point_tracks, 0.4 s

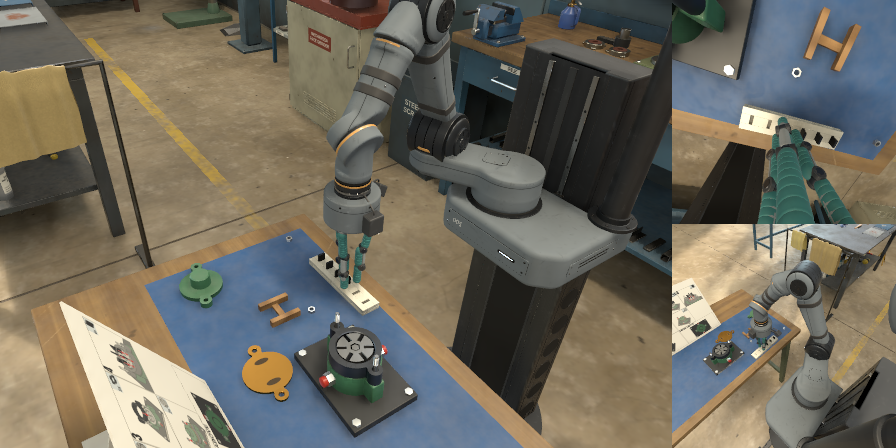R 23 103 1027, -3 81 58, -99 4 -10, 20. Base. Camera 1580, 2 -81 -59
0: (349.6, 225.6, 0.957)
1: (357.1, 275.0, 1.029)
2: (336.9, 276.0, 1.025)
base: (0.000, 0.000, 0.000)

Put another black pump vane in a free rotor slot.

0: (349.7, 225.5, 0.957)
1: (352.1, 275.2, 1.028)
2: (341.9, 275.7, 1.026)
